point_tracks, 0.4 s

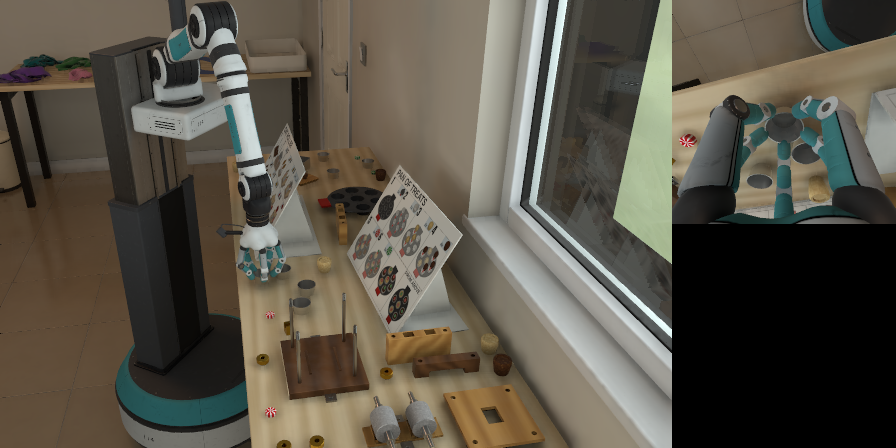R -199 128 1698, 1 89 46, 84 -26 48, 43, tips 0 -29 146, 28 -9 146, 18 24 147, -17 24 146, -27 -9 146. Base. Camera 1773, 0 -89 -46
0: (257.8, 231.2, 1.643)
1: (250.1, 274.2, 1.683)
2: (271.1, 267.3, 1.713)
3: (0.000, -0.029, 0.146)
4: (0.028, -0.009, 0.146)
5: (0.018, 0.024, 0.147)
6: (-0.017, 0.024, 0.146)
7: (-0.027, -0.009, 0.146)
base: (0.000, 0.000, 0.000)

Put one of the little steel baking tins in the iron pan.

0: (269.7, 207.3, 1.623)
1: (264.0, 250.6, 1.667)
2: (280.4, 245.9, 1.688)
3: (0.000, -0.025, 0.145)
4: (0.023, -0.008, 0.144)
5: (0.014, 0.019, 0.144)
6: (-0.014, 0.019, 0.144)
7: (-0.022, -0.007, 0.144)
